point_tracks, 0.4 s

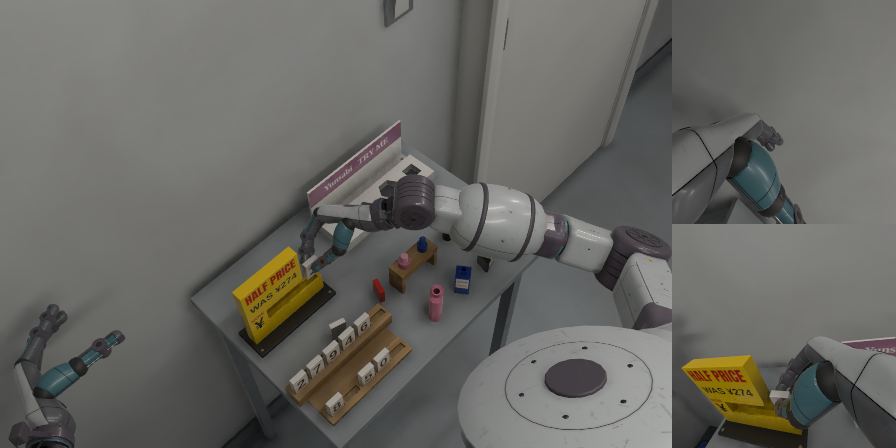R -48 74 1484, -49 82 29, -68 -57 46, 6, tips 22 44 152, 30 69 154, 6 71 154. L -400 164 1131, 46 -74 50, 84 19 -50, 119, tips 21 13 152, 30 -130 154, 6 -130 154. Camera 1346, -8 -59 -80
0: (340.3, 210.9, 1.449)
1: (316.0, 262.6, 1.477)
2: (307.6, 255.2, 1.490)
3: (0.022, 0.044, 0.152)
4: (0.030, 0.069, 0.154)
5: (0.006, 0.071, 0.154)
10: (29.9, 392.0, 1.071)
11: (111.3, 339.0, 1.096)
12: (52.5, 315.8, 1.166)
13: (0.021, 0.013, 0.152)
14: (0.030, -0.130, 0.154)
15: (0.006, -0.130, 0.154)

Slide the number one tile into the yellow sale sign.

0: (337.4, 215.2, 1.453)
1: (313.0, 266.2, 1.483)
2: (306.6, 260.5, 1.493)
3: (0.024, 0.072, 0.141)
4: (0.029, 0.052, 0.146)
5: (0.006, 0.061, 0.149)
